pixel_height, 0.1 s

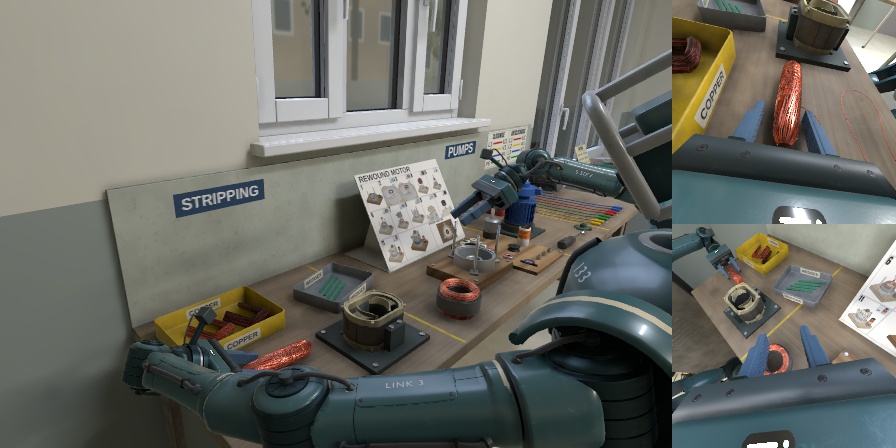R 300 300 930, -79 61 -11, -14 0 99, 44. L -146 504 638, 70 45 55, 62 0 -79, 54. Base. Camera 521, 0 32 95, 100 0 0

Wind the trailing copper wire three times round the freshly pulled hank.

R460215221 L257366018500501500460 B500500500
